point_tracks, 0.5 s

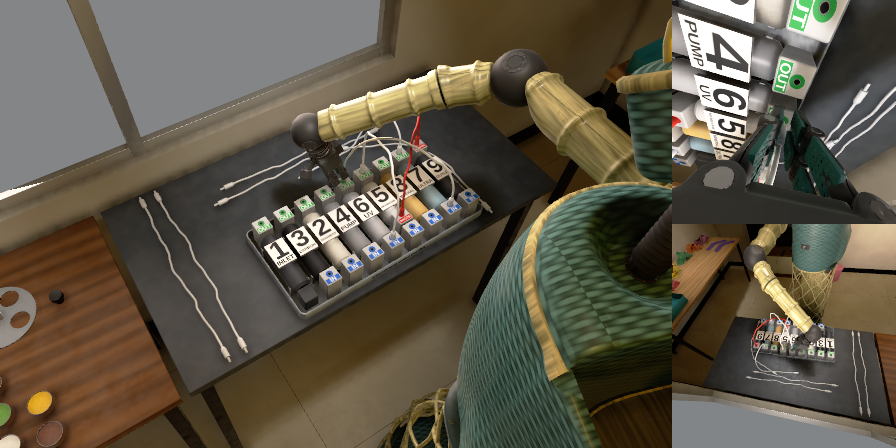R 2 -134 1528, 29 37 88, -55 -69 47, 13. Base. Camera 1295, 2 -58 -82
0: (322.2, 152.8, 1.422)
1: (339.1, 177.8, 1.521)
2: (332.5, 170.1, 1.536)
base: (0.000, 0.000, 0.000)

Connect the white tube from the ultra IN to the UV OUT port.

0: (322.9, 155.7, 1.433)
1: (337.8, 179.3, 1.534)
2: (333.8, 174.6, 1.543)
